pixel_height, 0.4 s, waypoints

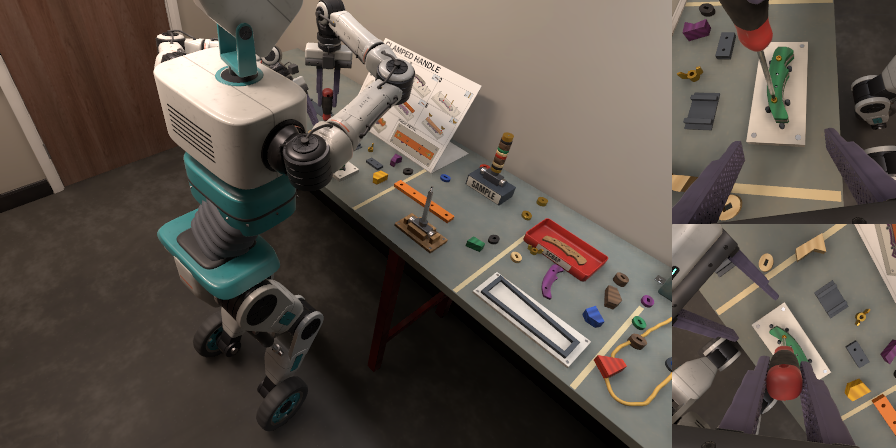R 6 681 1227, 0 100 0, 100 0 -5, 33. L -57 819 1272, 44 82 -36, -63 0 -78, 90. Base. Camera 889, 3 70 72, 100 -5 0

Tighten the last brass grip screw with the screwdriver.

R326101206500499500467 B500500500
